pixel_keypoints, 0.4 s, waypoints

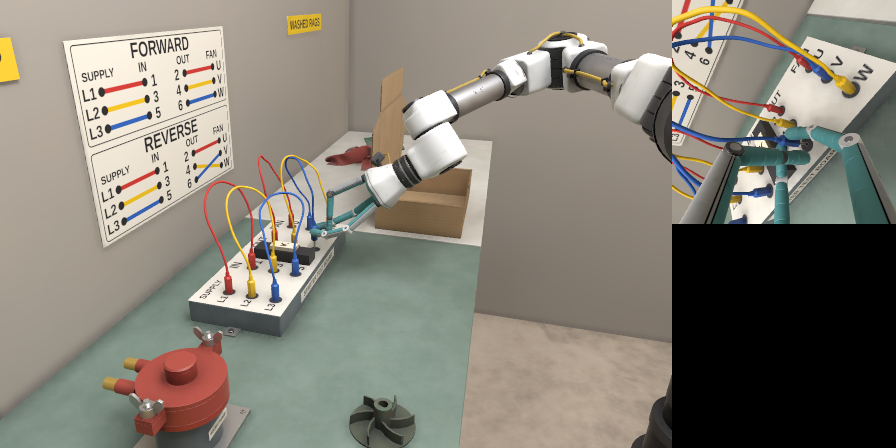R -42 8 1052, -80 49 34, 57 80 20, 20, tips 0 28 181, 11 2 199, -10 2 198. Base. Camera 514, 0 -92 -40

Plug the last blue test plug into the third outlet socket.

R528470511476508507483522505i486499495m514499495 B500500500
